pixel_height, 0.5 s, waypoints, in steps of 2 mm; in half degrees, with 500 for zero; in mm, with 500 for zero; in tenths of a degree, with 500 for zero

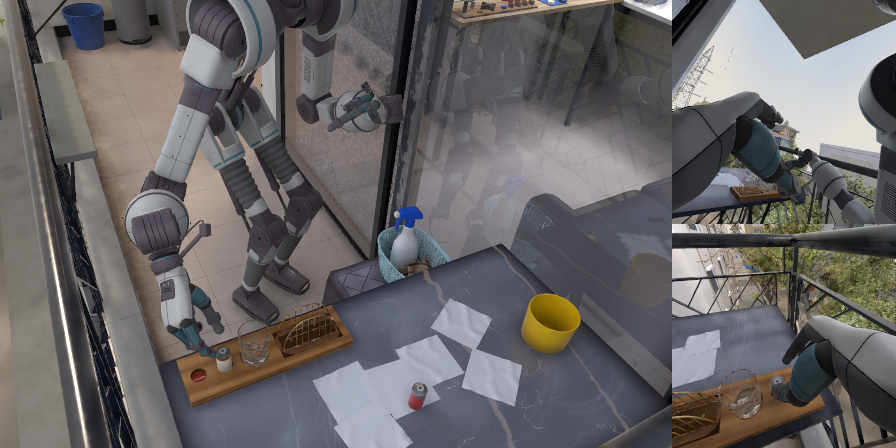R -209 935 706, 51 86 -8, -10 -3 -99, 25, tips 21 26 153, 22 88 155, 9 55 82. L 52 765 1334, -80 16 -57, -28 75 60, 119, tips 21 14 152, 30 -130 154, 6 -130 154. Base. Camera 1767, 3 65 76, 100 -5 0

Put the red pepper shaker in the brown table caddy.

R255324448502529501524t500483500i499517500m500499510 L340118501t500500500i500500500m500500500 B500500500
